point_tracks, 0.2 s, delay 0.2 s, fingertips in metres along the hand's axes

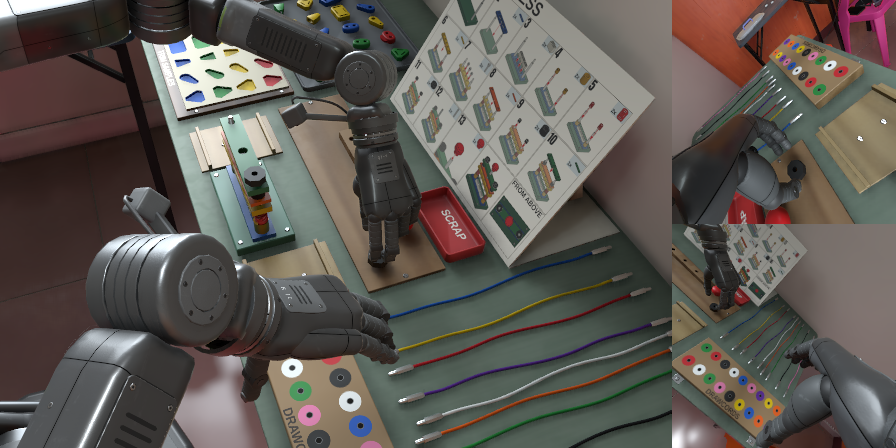R -23 121 616, 1 67 74, 86 -38 33, 96, tips 15 -12 123, 21 106 124, 4 106 125, -13 107 122, -28 104 102. L 53 19 958, 0 67 74, -26 -72 65, 41, tips 15 -19 124, 24 -75 125, 7 -74 125, -10 -40 66, -22 -39 59. Camera 784, -1 -67 -74
0: (303.5, 276.3, 0.527)
1: (251.0, 388.3, 0.596)
2: (364.3, 330.4, 0.635)
3 thumb: (0.015, -0.012, 0.123)
4 index: (0.021, 0.106, 0.124)
5 middle: (0.004, 0.106, 0.125)
6 ring: (-0.013, 0.107, 0.122)
7 little: (-0.028, 0.104, 0.102)
10: (376.3, 174.9, 0.869)
11: (366.6, 221.3, 0.978)
12: (379.4, 253.0, 0.939)
13 thumb: (0.015, -0.019, 0.124)
14 index: (0.024, -0.075, 0.125)
15 middle: (0.007, -0.074, 0.125)
16 ring: (-0.010, -0.040, 0.066)
17 little: (-0.022, -0.039, 0.059)

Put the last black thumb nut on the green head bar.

0: (302.9, 275.6, 0.527)
1: (250.5, 387.8, 0.596)
2: (363.8, 329.9, 0.635)
10: (380.7, 183.3, 0.879)
11: (371.1, 228.6, 0.988)
12: (384.5, 260.1, 0.948)
13 thumb: (0.016, -0.019, 0.124)
15 middle: (0.007, -0.075, 0.125)
17 little: (-0.022, -0.039, 0.060)
